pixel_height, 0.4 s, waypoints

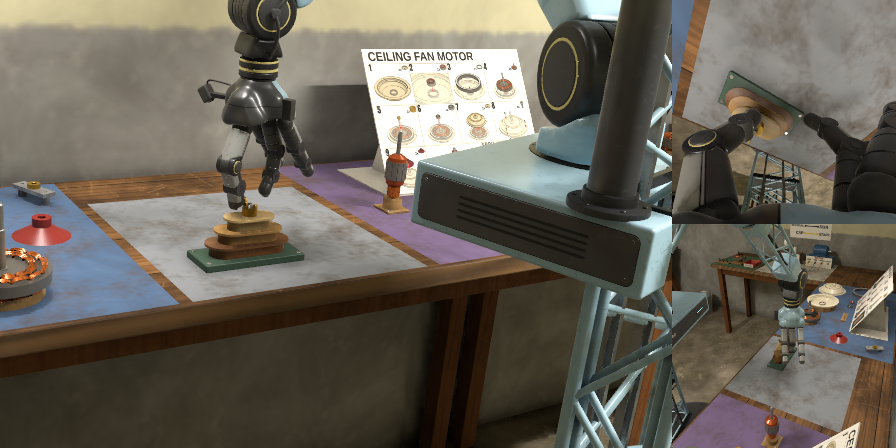R -90 439 1436, 1 100 1, 47 -1 88, 58, tips 0 -43 176, 30 125 157, 0 38 178, -30 122 159. Camera 540, 3 32 95, 100 -10 0

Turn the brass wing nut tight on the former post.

R275189101500500500496t500504499i500500500m500500500r500504497
